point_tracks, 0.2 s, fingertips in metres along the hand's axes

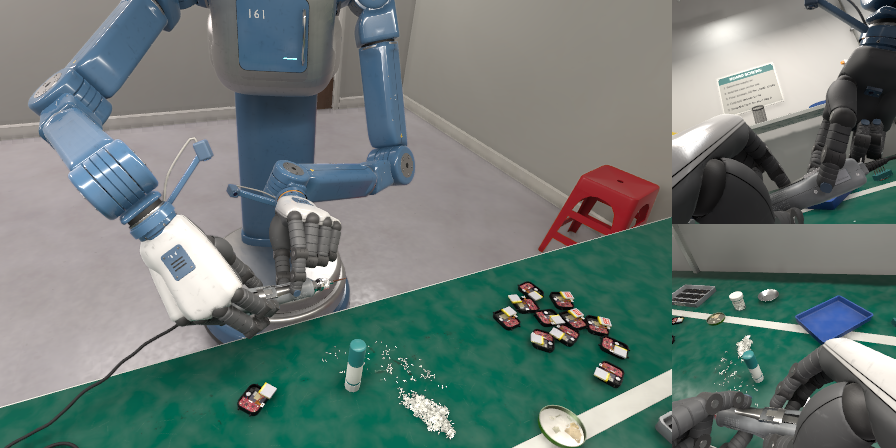R -124 118 715, 39 41 83, 43 71 -55, 28, tips 22 41 177, 34 90 178, 9 90 178, -14 61 79, -31 59 72. L -78 107 753, -3 94 -34, -45 29 85, 12, tips 22 -44 176, 21 -92 177, 10 -62 93, -14 -58 83, -30 -58 75. Camera 654, 7 -82 -56
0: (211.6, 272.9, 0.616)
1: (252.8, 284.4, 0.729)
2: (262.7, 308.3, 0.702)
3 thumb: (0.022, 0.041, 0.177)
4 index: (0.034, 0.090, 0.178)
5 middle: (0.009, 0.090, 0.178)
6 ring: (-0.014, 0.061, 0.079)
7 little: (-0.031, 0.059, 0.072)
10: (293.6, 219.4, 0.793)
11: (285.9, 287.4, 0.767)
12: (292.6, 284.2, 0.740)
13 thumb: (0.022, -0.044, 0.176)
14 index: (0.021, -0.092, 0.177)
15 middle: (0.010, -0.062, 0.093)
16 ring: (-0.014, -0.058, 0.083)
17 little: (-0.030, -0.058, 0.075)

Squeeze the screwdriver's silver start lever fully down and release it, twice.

0: (211.0, 273.1, 0.616)
1: (253.9, 288.2, 0.725)
2: (260.7, 304.5, 0.707)
3 thumb: (0.028, 0.082, 0.161)
4 index: (0.031, 0.068, 0.170)
5 middle: (0.008, 0.071, 0.170)
7 little: (-0.030, 0.059, 0.073)
10: (293.8, 218.9, 0.794)
11: (287.4, 286.2, 0.762)
12: (291.6, 284.2, 0.745)
13 thumb: (0.026, -0.080, 0.162)
14 index: (0.028, -0.055, 0.162)
15 middle: (0.009, -0.062, 0.091)
16 ring: (-0.014, -0.059, 0.081)
17 little: (-0.030, -0.059, 0.073)
